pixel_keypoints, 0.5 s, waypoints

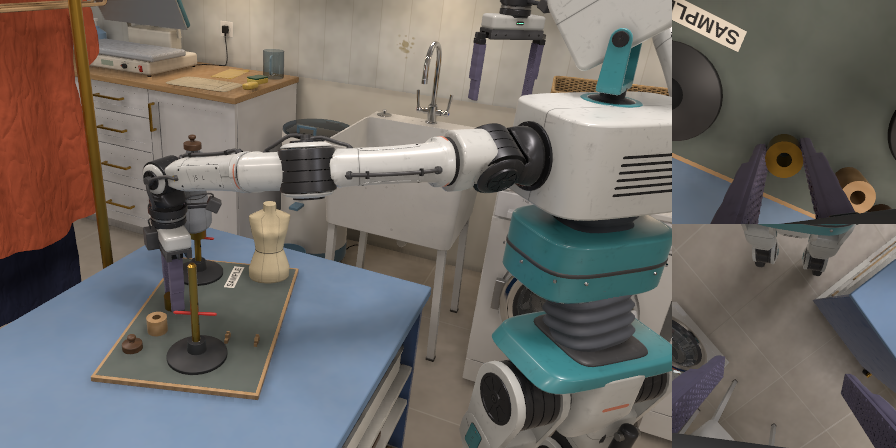R 367 -291 1290, -6 90 42, -94 9 -32, 128. L -317 147 1138, -5 90 42, 48 40 -79, 36. Base. Camera 662, 6 -90 -42

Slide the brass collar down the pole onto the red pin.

R672221500 L338512457346605462338588456 B500500500
